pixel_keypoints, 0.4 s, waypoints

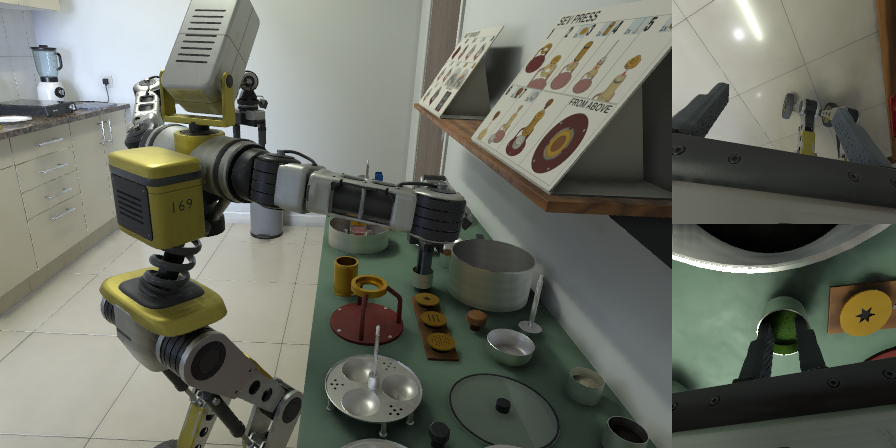R 212 114 1091, -4 93 36, 10 36 -93, 24. L -285 -255 1476, -4 93 36, 77 25 -58, 110. Base. Camera 534, 4 -93 -36

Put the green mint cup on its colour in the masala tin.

R576465521569527523573539517 L412328500 B500500500
